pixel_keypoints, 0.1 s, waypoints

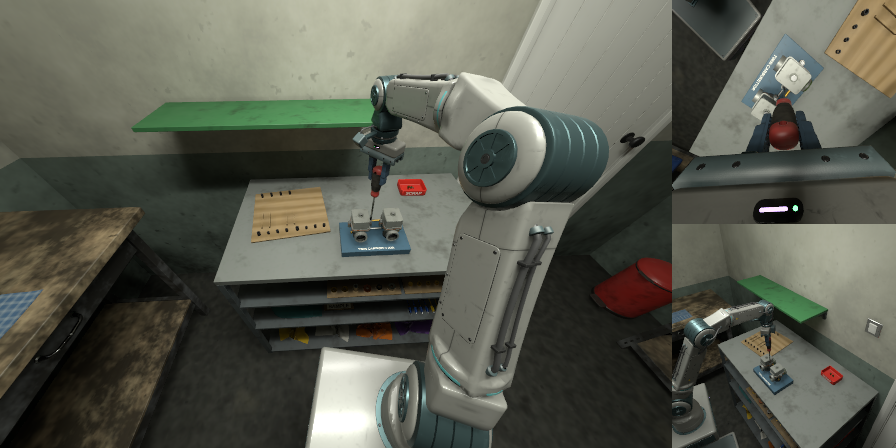R 122 -136 662, 1 69 73, -71 -51 49, 31. Camera 672, 0 -69 -72

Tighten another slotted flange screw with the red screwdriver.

R545372507541436501538425508
